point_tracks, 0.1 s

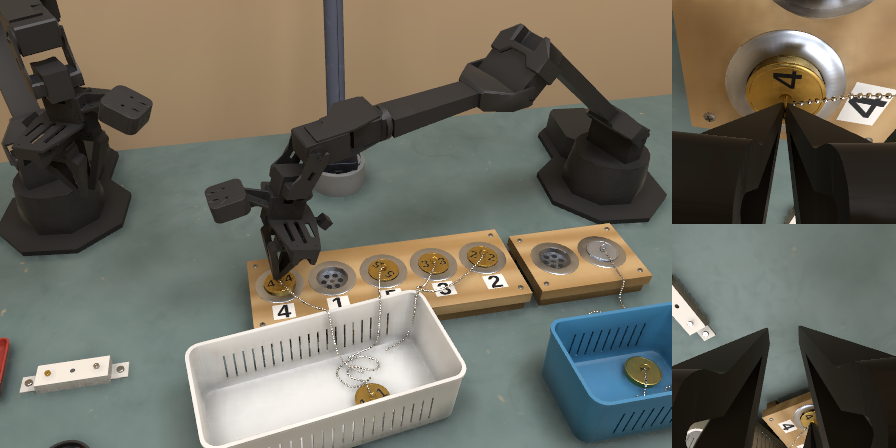R -322 -49 797, 3 78 63, 26 -61 75, 16. L -84 68 859, -25 80 55, 33 60 -73, 1. Camera 667, 0 -76 -64
0: (58.0, 101.5, 0.722)
1: (78.8, 193.1, 0.784)
2: (94.5, 177.2, 0.811)
10: (293.6, 201.1, 0.793)
11: (276.9, 276.4, 0.851)
12: (273.0, 266.3, 0.867)

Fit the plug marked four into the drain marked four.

0: (58.0, 101.4, 0.722)
1: (78.9, 193.0, 0.784)
2: (94.5, 177.2, 0.811)
10: (296.9, 203.2, 0.797)
11: (277.4, 277.9, 0.854)
12: (273.5, 268.5, 0.868)
